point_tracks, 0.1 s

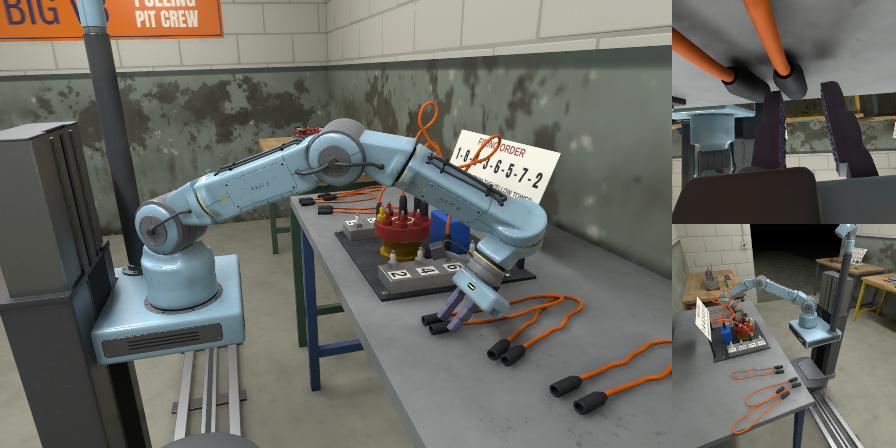R 195 160 789, -58 80 16, 28 38 -88, 25. Base. Camera 1297, -3 -94 -33
0: (489.1, 260.8, 0.770)
1: (439.4, 307.0, 0.809)
2: (452.0, 321.3, 0.769)
base: (0.000, 0.000, 0.000)

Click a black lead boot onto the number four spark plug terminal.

0: (487.5, 264.9, 0.779)
1: (440.0, 313.5, 0.810)
2: (453.0, 326.2, 0.770)
